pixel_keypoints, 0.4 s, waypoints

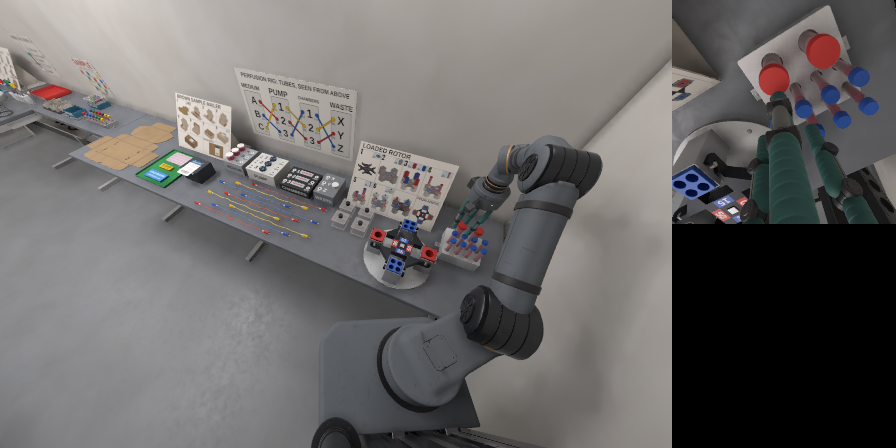R 482 7 844, -1 61 79, 98 18 -13, 44. Base. Camera 1632, 0 -61 -79

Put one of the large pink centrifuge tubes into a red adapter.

R664470503637500502655503505 B500500500
